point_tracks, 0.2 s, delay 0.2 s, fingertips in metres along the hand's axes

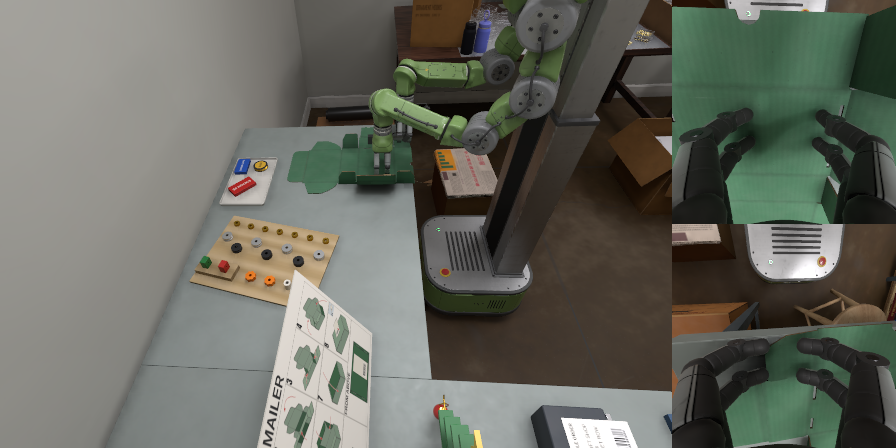R 263 -331 1430, 6 77 63, -9 64 -77, 26, tips 18 -21 131, 18 21 131, -18 21 130, -18 -25 132. L 164 -205 1311, 7 68 73, -7 74 -67, 69, tips 19 43 146, 18 -42 146, -18 -43 147, -18 43 147. Base. Camera 852, -8 -68 -73
0: (403.8, 109.1, 1.354)
1: (401.7, 136.0, 1.448)
2: (402.4, 141.4, 1.413)
3 thumb: (0.018, -0.021, 0.131)
4 index: (0.018, 0.021, 0.131)
5 middle: (-0.018, 0.021, 0.130)
6 ring: (-0.018, -0.025, 0.132)
10: (381.4, 137.9, 1.223)
11: (380.7, 174.1, 1.281)
12: (380.4, 158.5, 1.341)
13 thumb: (0.019, 0.043, 0.146)
14 index: (0.018, -0.042, 0.146)
15 middle: (-0.018, -0.043, 0.147)
16 ring: (-0.018, 0.043, 0.147)
base: (0.000, 0.000, 0.000)

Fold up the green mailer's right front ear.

0: (403.9, 105.4, 1.335)
1: (402.0, 133.0, 1.428)
2: (402.7, 138.4, 1.393)
3 thumb: (0.018, -0.021, 0.130)
4 index: (0.018, 0.021, 0.130)
6 ring: (-0.018, -0.016, 0.129)
10: (381.7, 140.8, 1.231)
11: (381.4, 177.8, 1.285)
12: (381.0, 159.9, 1.353)
13 thumb: (0.019, 0.043, 0.147)
14 index: (0.018, -0.054, 0.147)
15 middle: (-0.018, -0.043, 0.146)
16 ring: (-0.018, 0.041, 0.148)
base: (0.000, 0.000, 0.001)
